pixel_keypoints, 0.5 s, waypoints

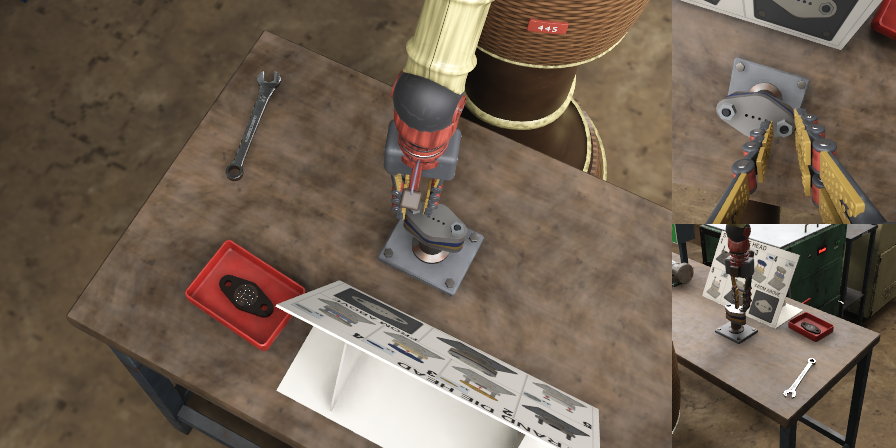R 113 -32 1351, 2 42 91, -98 -15 9, 24. Camera 1356, -2 -42 -91

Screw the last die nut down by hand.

R583405501587449507569481494
